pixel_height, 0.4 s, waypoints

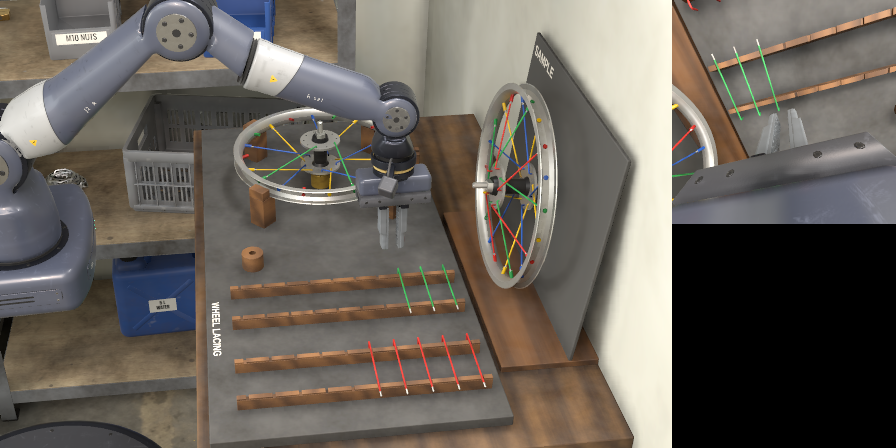R 87 934 1341, 1 100 -8, -99 0 -15, 14. Base. Camera 1036, 0 56 83, 100 0 0

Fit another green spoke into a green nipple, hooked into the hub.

R404273072495503499500
